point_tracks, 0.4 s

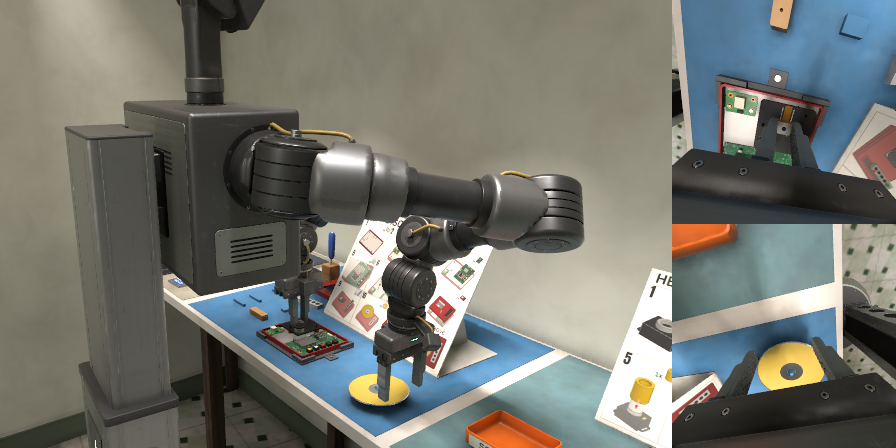R 121 301 1109, -4 96 29, -79 15 -60, 76. L -90 234 1454, -1 97 25, 79 -15 60, 19. Base. Camera 622, 1 -97 -25
0: (404.4, 326.5, 1.074)
1: (418.0, 377.0, 1.138)
2: (380.8, 393.3, 1.081)
10: (297.8, 272.2, 1.424)
11: (304.7, 316.9, 1.466)
12: (291.6, 320.8, 1.443)
base: (0.000, 0.000, 0.000)

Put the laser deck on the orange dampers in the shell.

0: (404.6, 326.4, 1.075)
1: (418.1, 376.9, 1.138)
2: (380.9, 393.2, 1.081)
10: (297.9, 272.2, 1.425)
11: (307.2, 316.3, 1.471)
12: (289.0, 321.6, 1.438)
